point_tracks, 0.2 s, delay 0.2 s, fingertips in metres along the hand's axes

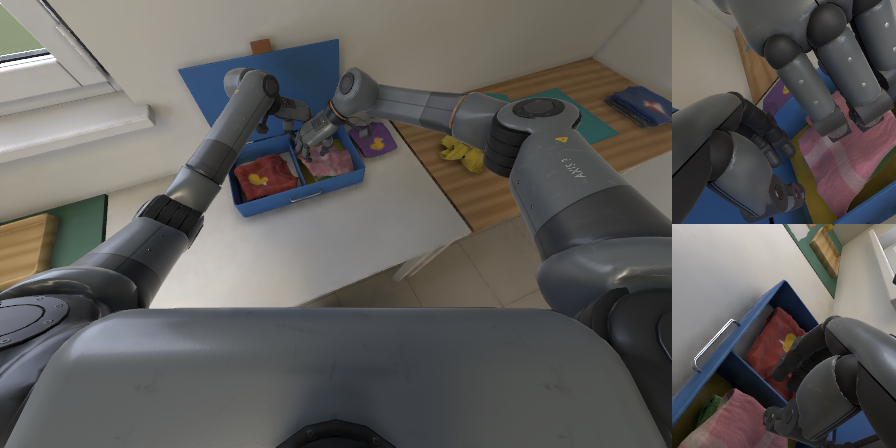R -61 -210 675, -9 24 97, -94 31 -16, 26, tips 17 26 123, 25 68 125, 6 68 125, -14 68 121. L -111 -286 714, -1 26 96, -94 33 -10, 26, tips 17 -26 123, 25 -68 125, 6 -69 125, -14 -68 121. Base. Head 0 63. Camera 645, 0 -45 -89
0: (314.7, 127.5, 0.559)
1: (321.9, 151.5, 0.679)
2: (307.3, 155.5, 0.671)
3 thumb: (0.017, 0.026, 0.123)
4 index: (0.025, 0.068, 0.125)
5 middle: (0.006, 0.068, 0.125)
6 ring: (-0.014, 0.068, 0.121)
10: (294.1, 104.0, 0.599)
11: (293.3, 135.3, 0.712)
12: (307.2, 131.2, 0.717)
13 thumb: (0.017, -0.026, 0.123)
14 index: (0.025, -0.068, 0.125)
15 middle: (0.006, -0.069, 0.125)
16 ring: (-0.014, -0.068, 0.121)
base: (0.000, 0.000, 0.000)
head: (-0.002, 1.099)

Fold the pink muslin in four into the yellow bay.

0: (314.4, 123.9, 0.549)
1: (321.7, 148.8, 0.669)
2: (307.0, 152.9, 0.662)
5 middle: (0.006, 0.069, 0.124)
6 ring: (-0.015, 0.068, 0.121)
10: (293.5, 100.3, 0.589)
11: (292.8, 132.6, 0.703)
12: (306.8, 128.4, 0.707)
13 thumb: (0.017, -0.025, 0.123)
15 middle: (0.006, -0.068, 0.125)
16 ring: (-0.015, -0.068, 0.121)
